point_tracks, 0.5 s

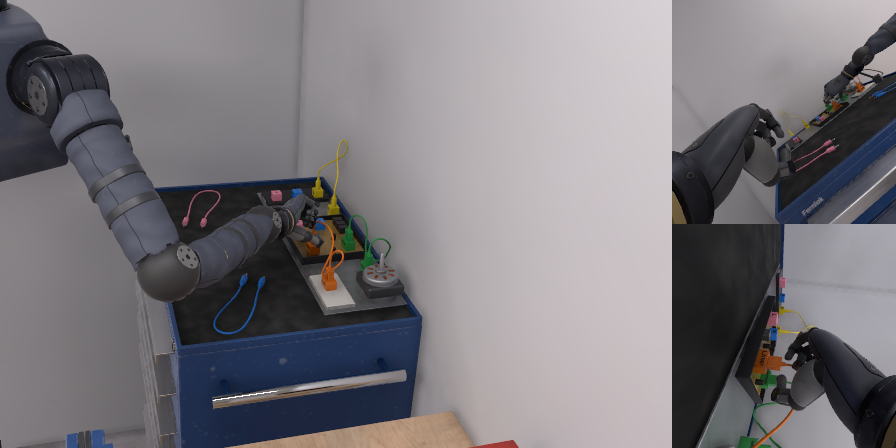R -36 19 1702, 73 35 58, -30 -60 74, 14, tips 17 26 107, 17 68 107, 7 44 74, -10 40 66, -21 39 59. L -473 -137 1811, 70 65 29, -71 61 35, 8, tips 17 -30 106, 18 -64 108, 6 -43 74, -10 -40 66, -21 -39 60. Base. Camera 841, 6 -89 -45
0: (273.9, 211.4, 1.633)
1: (320.4, 236.9, 1.690)
2: (315.8, 227.0, 1.715)
3: (0.017, 0.026, 0.107)
4: (0.017, 0.068, 0.107)
5: (0.007, 0.044, 0.074)
6: (-0.010, 0.040, 0.066)
7: (-0.021, 0.039, 0.059)
10: (82.7, 125.8, 1.776)
11: (121.1, 166.4, 1.816)
12: (128.9, 158.3, 1.806)
13: (0.017, -0.030, 0.106)
14: (0.018, -0.064, 0.108)
15: (0.006, -0.043, 0.074)
16: (-0.010, -0.040, 0.066)
17: (-0.021, -0.039, 0.060)
base: (0.000, 0.000, 0.000)

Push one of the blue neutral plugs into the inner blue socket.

0: (262.1, 199.5, 1.612)
1: (308.2, 227.8, 1.668)
2: (305.6, 220.2, 1.688)
3: (0.018, 0.033, 0.105)
4: (0.018, 0.061, 0.105)
5: (0.007, 0.044, 0.073)
6: (-0.010, 0.041, 0.065)
7: (-0.022, 0.039, 0.059)
10: (82.6, 125.9, 1.777)
11: (120.9, 166.5, 1.816)
12: (128.9, 158.3, 1.806)
13: (0.017, -0.030, 0.107)
14: (0.017, -0.064, 0.108)
